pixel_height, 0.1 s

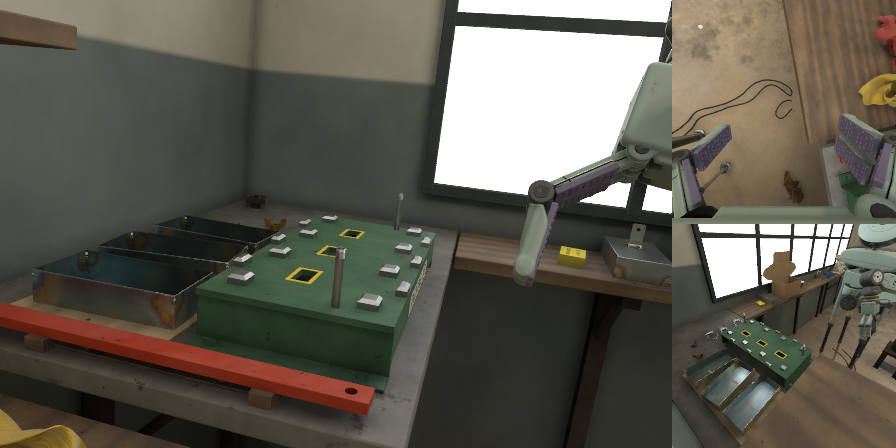R 184 108 284, -30 90 -31, -89 -15 43, 120. Base. Camera 289, 2 23 97, 100 -9 0

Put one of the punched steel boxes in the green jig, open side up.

R634322181500500500500 B526475513
